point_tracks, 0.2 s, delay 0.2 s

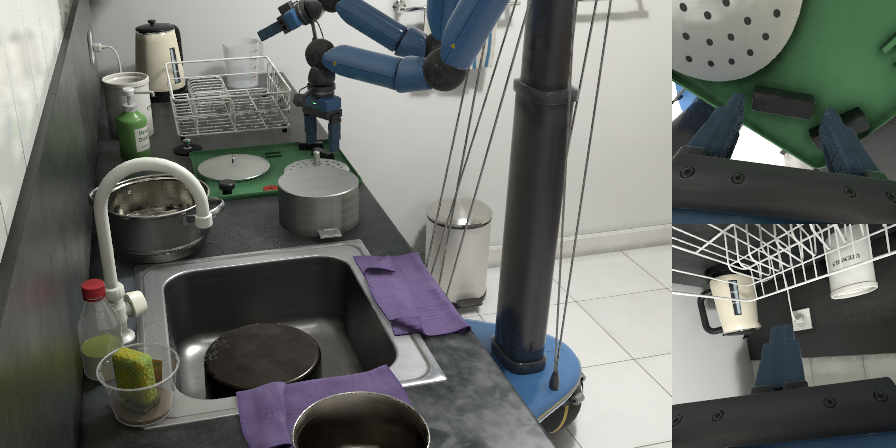R -200 -524 2236, -85 34 40, -24 42 -88, 0. L -34 -206 2042, 1 91 42, -68 -30 67, 75. Base. Camera 1630, -1 -90 -43
0: (298.9, 14.3, 2.188)
1: (263.9, 32.9, 2.244)
2: (261.6, 34.5, 2.227)
10: (320.6, 95.2, 1.991)
11: (309.3, 137.0, 2.073)
12: (334.4, 145.9, 2.010)
base: (0.000, 0.000, 0.000)

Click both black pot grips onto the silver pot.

0: (298.9, 14.3, 2.188)
1: (263.9, 32.9, 2.245)
2: (261.5, 34.5, 2.227)
10: (320.8, 104.8, 2.001)
11: (309.3, 145.9, 2.084)
12: (334.3, 155.2, 2.021)
